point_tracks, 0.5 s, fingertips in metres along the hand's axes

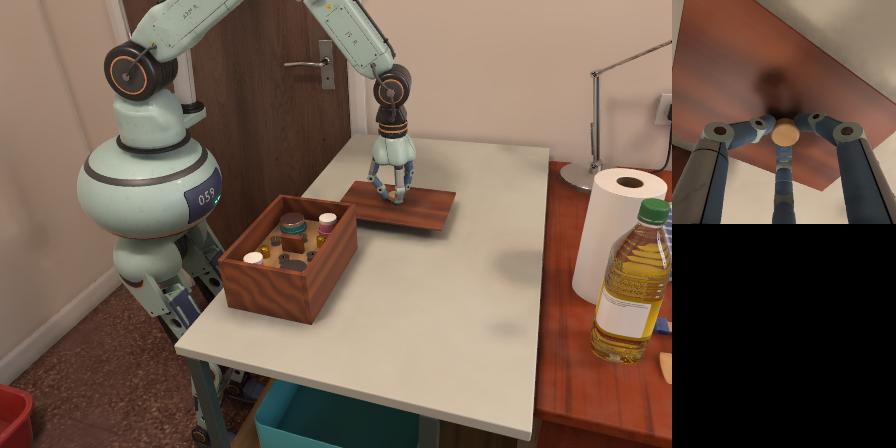R 132 -65 1192, 7 85 53, 94 13 -33, 23, tips 0 -18 146, 18 10 146, -17 10 146. Base. Camera 1426, -7 -85 -52
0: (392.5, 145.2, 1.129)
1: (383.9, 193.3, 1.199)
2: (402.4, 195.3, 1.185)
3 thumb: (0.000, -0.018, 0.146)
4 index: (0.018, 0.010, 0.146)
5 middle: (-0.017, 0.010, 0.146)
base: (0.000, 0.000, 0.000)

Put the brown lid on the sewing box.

0: (376.4, 106.8, 1.055)
1: (372.5, 160.3, 1.124)
2: (384.2, 162.6, 1.110)
3 thumb: (0.000, 0.001, 0.136)
4 index: (-0.007, -0.004, 0.129)
5 middle: (0.008, -0.005, 0.130)
